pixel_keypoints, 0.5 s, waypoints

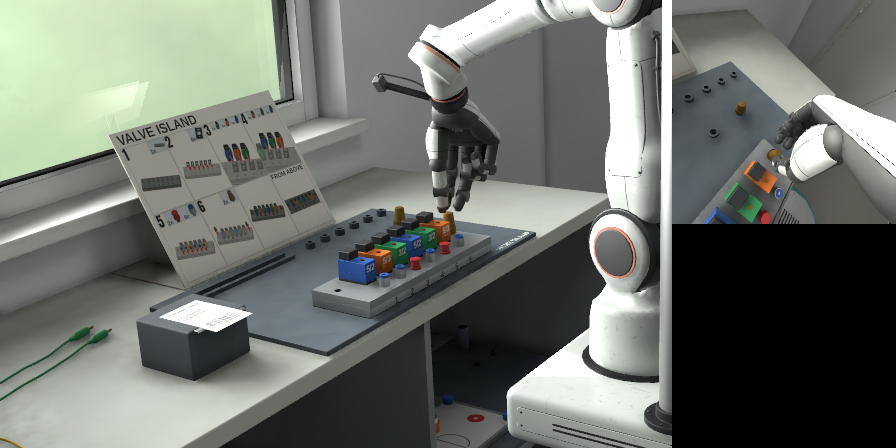R 200 -43 2002, -5 99 16, 46 -12 88, 23, tips 21 44 176, 34 89 178, 9 89 178, -14 57 94, -30 55 85. Base. Camera 656, -8 -95 -29

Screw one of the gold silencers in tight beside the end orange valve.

R615363498613466497607459501t500500500i500501500m500500500r500500500l500500500 B500500500
